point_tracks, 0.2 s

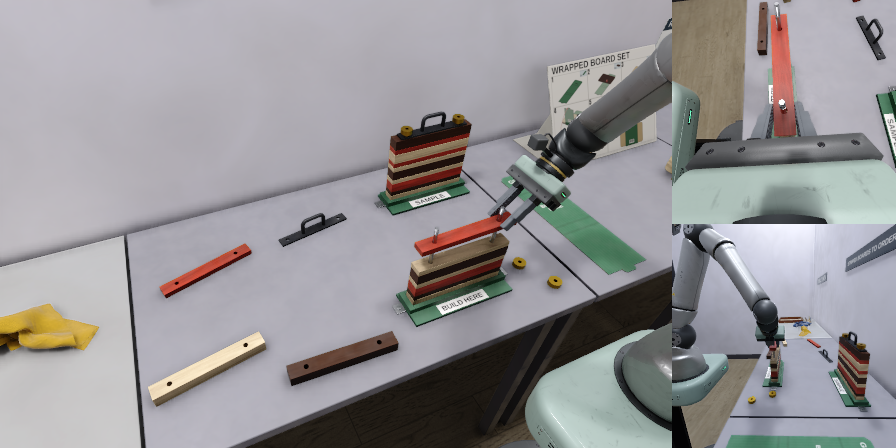R 332 -12 878, -63 72 29, -39 -62 68, 29. Camera 777, -1 -74 -68
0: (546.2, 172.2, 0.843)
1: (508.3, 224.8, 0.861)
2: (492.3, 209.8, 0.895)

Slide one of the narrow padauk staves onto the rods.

0: (542.0, 184.1, 0.862)
1: (503.0, 233.5, 0.883)
2: (490.7, 221.4, 0.910)
